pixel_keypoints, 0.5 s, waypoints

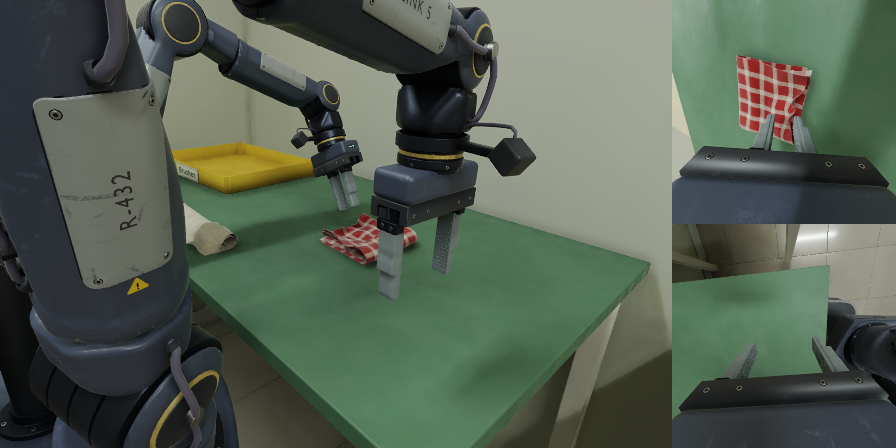R 89 53 447, -3 93 36, -76 22 -61, 80. L 26 -45 869, 27 96 1, -61 17 77, 26. Base. Camera 340, 3 -93 -36

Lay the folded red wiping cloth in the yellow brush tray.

R593411497607554498550593498 L566383326545468394571484380 B500500500
